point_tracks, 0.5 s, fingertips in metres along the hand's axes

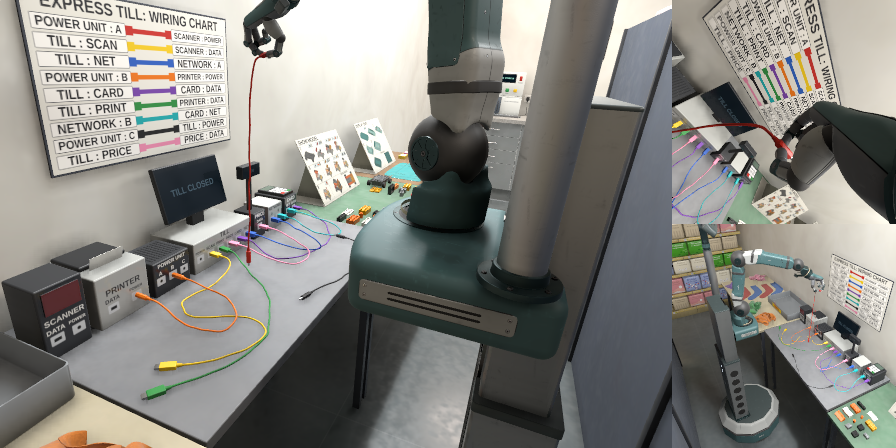R -160 -381 951, 5 70 71, -91 -27 33, 0, tips 18 35 106, 19 55 108, 7 46 62. Base. Camera 1343, 5 -93 -36
0: (255.9, 1.1, 0.865)
1: (269.3, 58.1, 0.948)
2: (261.8, 56.8, 0.954)
3 thumb: (0.018, 0.035, 0.106)
4 index: (0.019, 0.055, 0.108)
5 middle: (0.007, 0.046, 0.062)
base: (0.000, 0.000, 0.000)

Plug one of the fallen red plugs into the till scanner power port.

0: (255.9, 1.1, 0.865)
1: (269.2, 58.0, 0.948)
2: (261.8, 56.8, 0.954)
3 thumb: (0.020, 0.048, 0.099)
4 index: (0.022, 0.041, 0.098)
